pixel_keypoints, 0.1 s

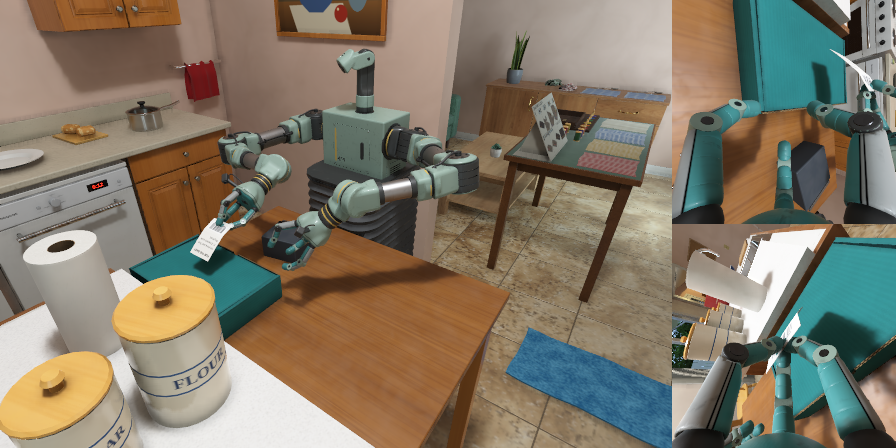R -309 0 1068, -56 70 -45, 24 66 71, 0, tips 0 -9 146, 5 2 146, -6 3 145. L -136 75 1018, -74 57 34, -67 -66 -35, 60, tips 0 38 146, 33 -19 146, -33 -19 146. Base. Camera 710, -1 -87 -50

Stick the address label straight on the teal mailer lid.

R411460494379499490384509496t500514492i481489486m517491487 L475501491433530494450552489t500489500i490505500m510505500 B500500500
